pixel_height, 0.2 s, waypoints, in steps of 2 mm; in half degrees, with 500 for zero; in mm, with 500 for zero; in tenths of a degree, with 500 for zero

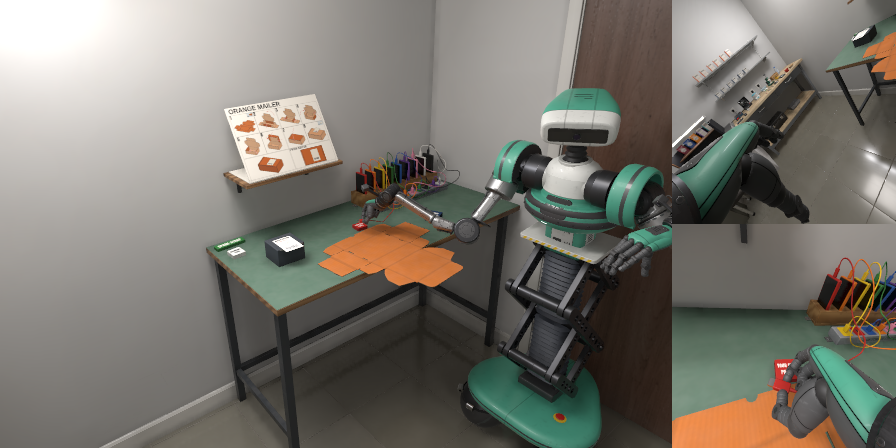R 80 855 1865, -44 90 -4, -10 0 99, 4, tips 18 33 106, 18 61 107, 7 45 63, -10 43 56, -22 42 51. L 701 635 1043, -27 96 -4, 95 27 14, 96, tips 15 12 123, 21 -106 124, 4 -106 125, -13 -107 122, -28 -104 102. Base. Camera 1763, -2 42 91, 100 4 0

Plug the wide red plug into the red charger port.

R365221451500515500496t500503499i501496498m500500501r500499501l500500501 L625268564 B500500500
